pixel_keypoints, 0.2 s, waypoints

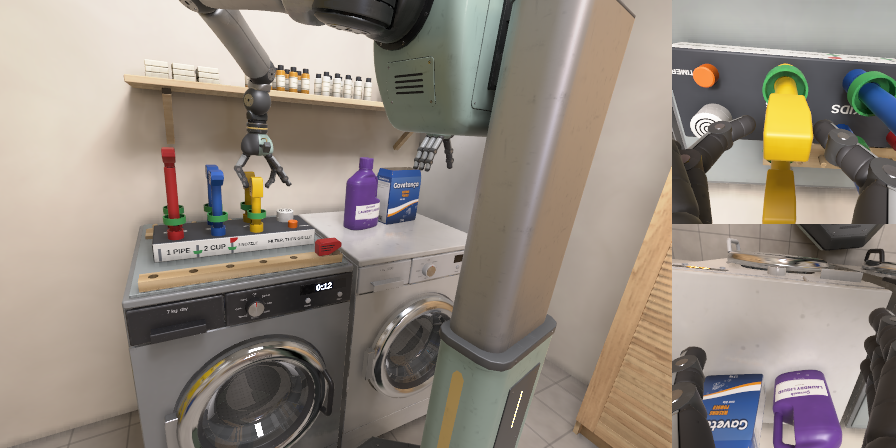R 330 -195 1044, -6 95 30, -80 13 -58, 126, tips 0 -75 145, 23 74 147, 0 74 147, -23 74 147. L -240 -125 967, -8 95 32, -89 7 -44, 47, tips 0 33 144, 23 -92 138, 0 -31 146, -23 -92 138. Base. Camera 409, 6 -95 -30

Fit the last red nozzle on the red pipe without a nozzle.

R604354500612410500584411500i500500500m500500500r500500500 L421366494411428496431427492t500500501i500492494m500499500r500491493 B500500500
